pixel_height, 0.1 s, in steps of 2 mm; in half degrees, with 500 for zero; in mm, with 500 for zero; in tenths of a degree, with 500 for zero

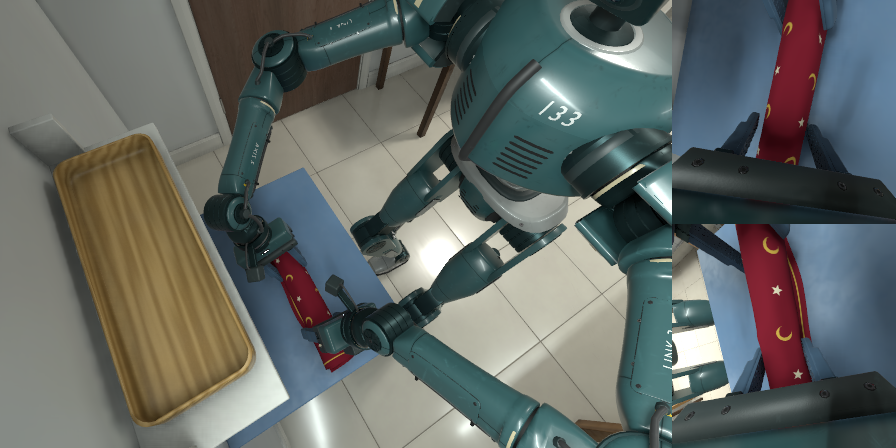R -59 710 236, 45 88 -16, -82 34 -47, 48. L 13 711 119, -45 88 17, 82 33 47, 67. Base. Camera 1503, 5 90 43, 100 -5 0

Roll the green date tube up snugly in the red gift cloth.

R289267396505500490491 L322324396494500511500 B500500500
